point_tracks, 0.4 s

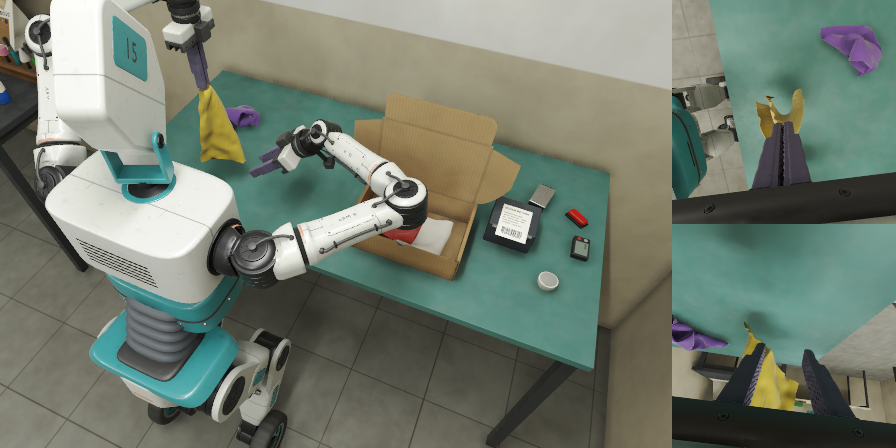R -211 -162 1288, -72 21 66, -34 73 -60, 50. L -332 -353 1165, -1 63 77, 37 -72 59, 2. Base. Camera 1018, 1 -63 -77
0: (287.1, 150.8, 1.209)
1: (264.0, 156.0, 1.309)
2: (252.9, 172.6, 1.267)
10: (190.6, 35.9, 1.072)
11: (204.2, 78.9, 1.172)
12: (199.4, 83.7, 1.158)
base: (0.000, 0.000, 0.000)

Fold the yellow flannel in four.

10: (190.6, 35.9, 1.072)
11: (204.0, 79.1, 1.171)
12: (199.6, 83.4, 1.159)
